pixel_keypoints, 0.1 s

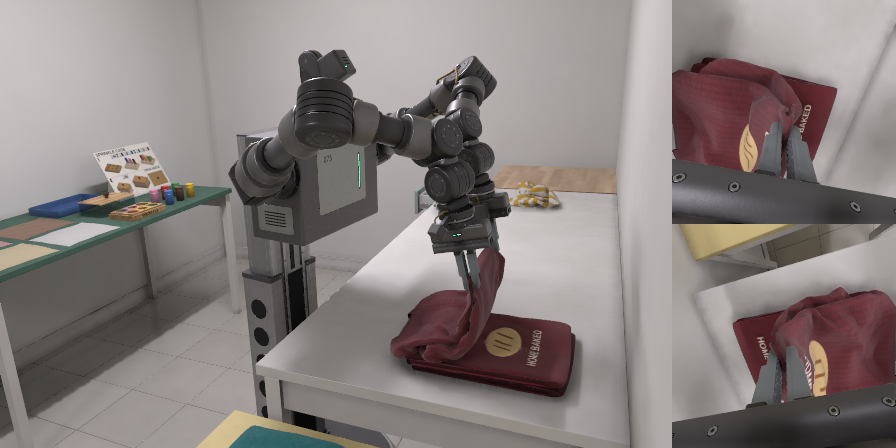R 269 116 1111, 25 95 18, -87 13 48, 7. L 363 54 1301, 25 95 18, 87 -14 -48, 7. Base. Camera 1495, -5 -96 -28

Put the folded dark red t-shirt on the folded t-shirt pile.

R630511498647597499637598497 L650470498666543499657545497 B500500500
